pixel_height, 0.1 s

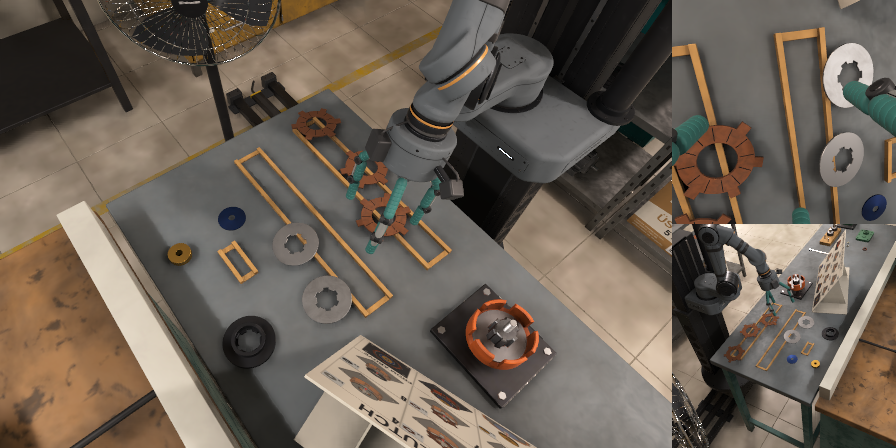R 93 653 403, -24 95 -21, -26 -27 -93, 124. Base. Camera 752, 3 85 52, 100 -3 0

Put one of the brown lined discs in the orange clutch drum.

R382209086513494488500 B500500500
